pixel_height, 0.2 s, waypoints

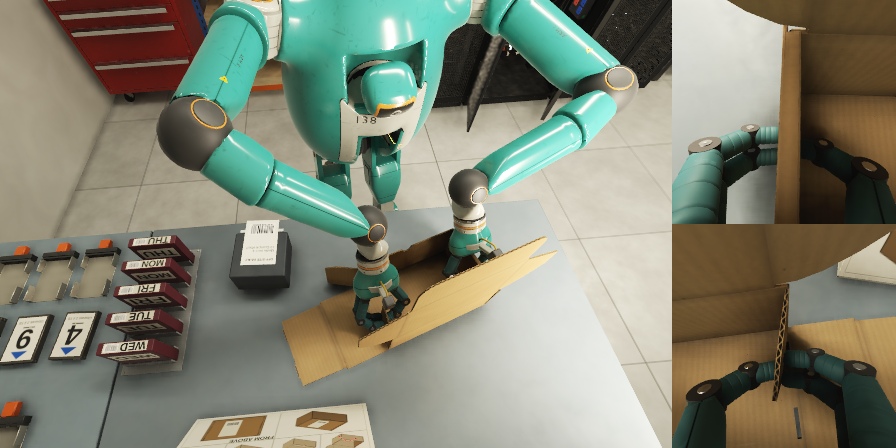R 77 688 186, 16 86 -48, -95 0 -32, 0, tips 0 -11 130, 12 7 130, -12 4 131. L 282 699 286, 21 89 -40, -92 4 -39, 5, tips 0 14 128, 12 -8 129, -12 -8 129. Base. Camera 717, -3 85 53, 100 3 0

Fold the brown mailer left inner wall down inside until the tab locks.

R382321028500499500500t500499500i500501500m500501500 L467279008499499496495t500489493i500510495m500510495 B500500500
